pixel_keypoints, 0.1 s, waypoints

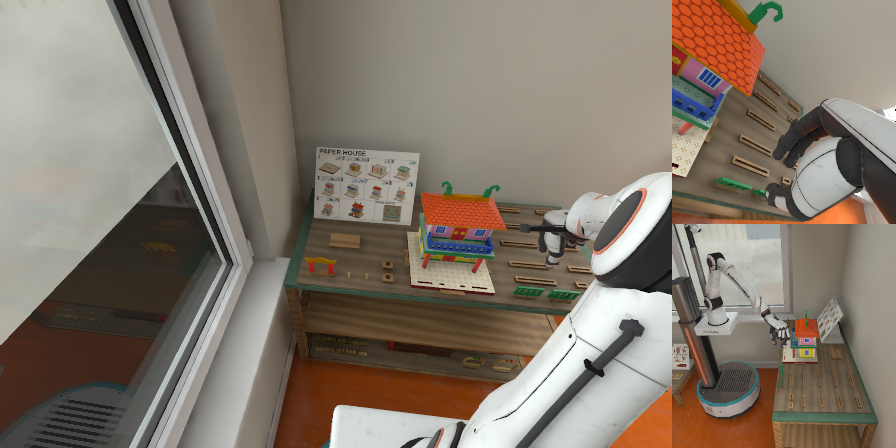R 606 87 811, 25 74 62, 38 -67 64, 34, tips 21 39 177, 33 94 178, 9 94 178, -14 57 94, -30 55 85. Base. Camera 1615, 0 -72 -70

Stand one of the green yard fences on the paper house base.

R729507521722557529722538517t500500500i500500500m500500501l500500500 B500500500
